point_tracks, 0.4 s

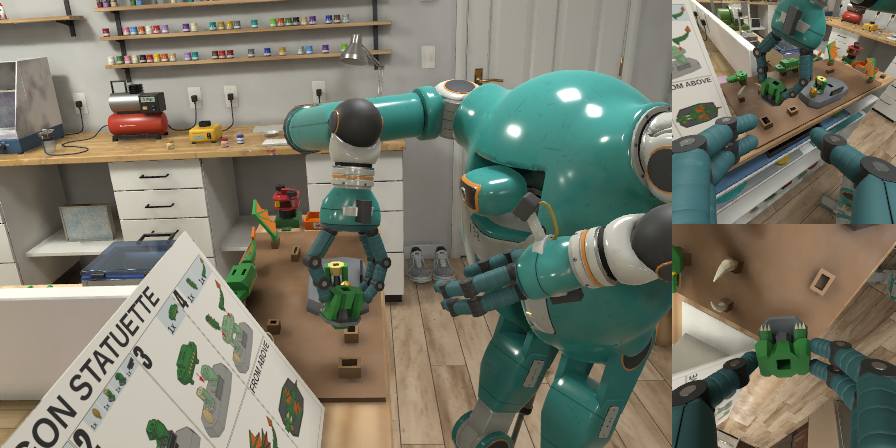R 13 95 771, -6 99 10, 89 1 46, 46, tips 0 -32 145, 12 32 146, -12 30 146. L 155 71 662, -67 23 71, 62 -35 70, 50, tips 0 34 146, 12 -33 147, -12 -33 147. Base. Camera 1372, -5 -93 -36
0: (349.8, 205.8, 0.760)
1: (323.5, 291.0, 0.756)
2: (364.3, 288.8, 0.787)
3: (0.000, -0.032, 0.145)
4: (0.012, 0.032, 0.146)
5: (-0.012, 0.030, 0.146)
10: (555.8, 263.9, 0.577)
11: (474.4, 269.6, 0.686)
12: (448.0, 294.1, 0.637)
13: (0.000, 0.034, 0.146)
14: (0.012, -0.033, 0.147)
15: (-0.012, -0.033, 0.147)
base: (0.000, 0.000, 0.000)

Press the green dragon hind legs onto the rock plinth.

0: (350.7, 192.3, 0.783)
1: (330.4, 275.2, 0.776)
2: (354.9, 272.9, 0.812)
3: (0.000, -0.002, 0.135)
4: (0.012, 0.008, 0.140)
5: (-0.012, 0.007, 0.139)
10: (555.8, 263.7, 0.577)
11: (474.4, 269.5, 0.687)
12: (448.1, 294.1, 0.637)
